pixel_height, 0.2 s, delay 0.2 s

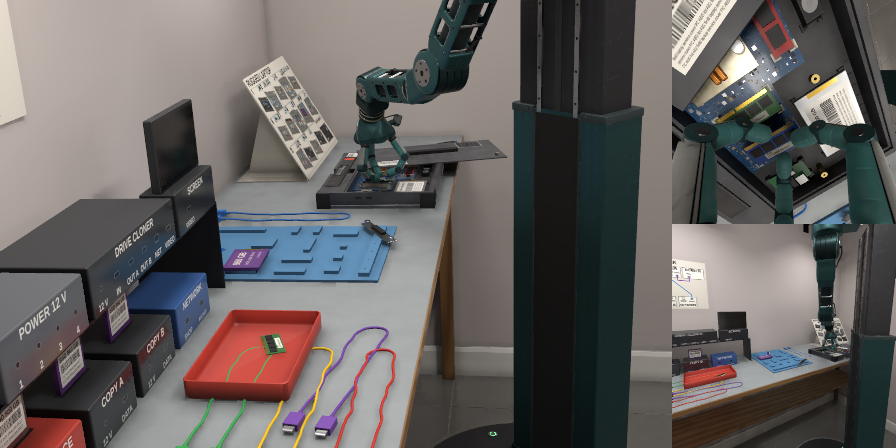R 78 565 2026, 15 99 -5, 30 -9 -95, 27, tips 0 -24 136, 15 9 134, -20 12 136. Base. Camera 602, -2 31 95, 100 6 0

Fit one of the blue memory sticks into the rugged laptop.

R382179036502500503485t500503499i500500500m503496498 B500500500
